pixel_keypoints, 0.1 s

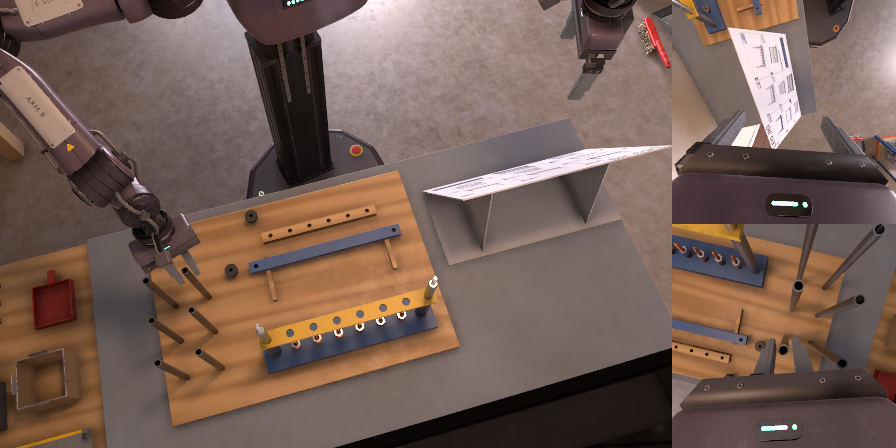R -289 95 1084, 21 63 75, -84 51 -18, 23. L 380 -260 899, 3 38 92, 6 -92 38, 110. Base. Camera 1216, -3 -39 -92

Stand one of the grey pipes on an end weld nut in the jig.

R323514500356567498346575502 L764175500 B500500500
